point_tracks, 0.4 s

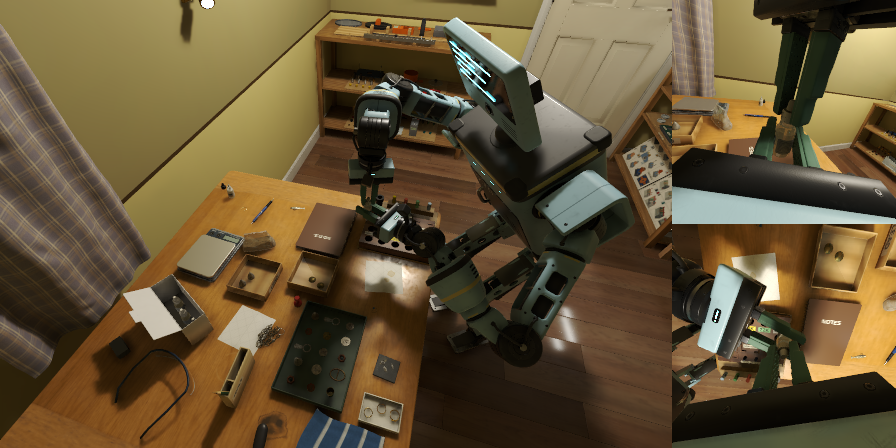R 89 -67 937, 1 69 73, -100 4 -3, 16. L 78 -48 969, -77 -46 45, 64 -54 55, 22. Base. Camera 843, 0 -69 -72
0: (370.2, 162.8, 0.850)
1: (373.8, 198.2, 0.938)
2: (360.7, 198.7, 0.937)
10: (398.3, 225.5, 0.916)
11: (366.6, 202.3, 0.981)
12: (357.9, 210.0, 0.958)
base: (0.000, 0.000, 0.000)

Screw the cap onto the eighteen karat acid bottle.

0: (370.7, 163.4, 0.852)
1: (370.0, 200.9, 0.933)
2: (364.8, 197.2, 0.944)
10: (398.4, 224.8, 0.915)
11: (365.6, 202.8, 0.978)
12: (358.9, 208.6, 0.960)
